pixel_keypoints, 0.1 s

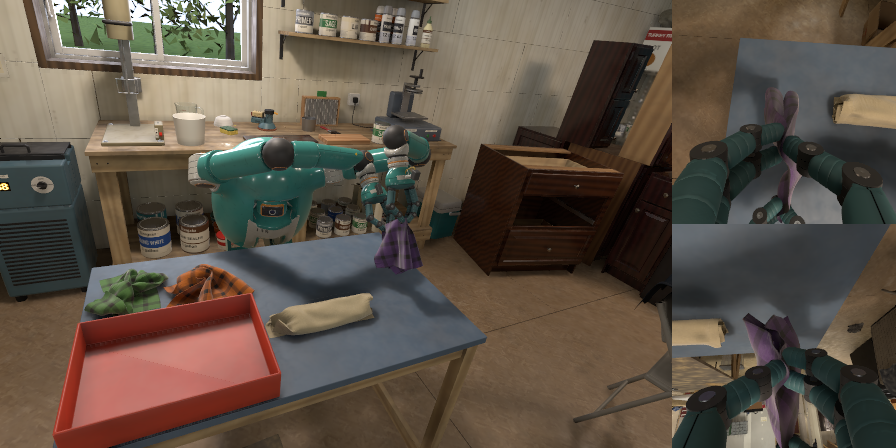R 154 11 1168, 28 93 -22, 89 -16 43, 0, tips 0 -6 143, 12 7 144, -12 6 145. L 197 -16 1071, 11 99 3, -90 11 -41, 0, tips 0 7 143, 12 -7 145, -12 -8 145. Base. Camera 689, 11 -88 -46

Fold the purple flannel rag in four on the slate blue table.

R536454502545506498550504498t500516492i500488495m500485493 L562429500564491497569490497t500483491i500514494m500515493 B500500500
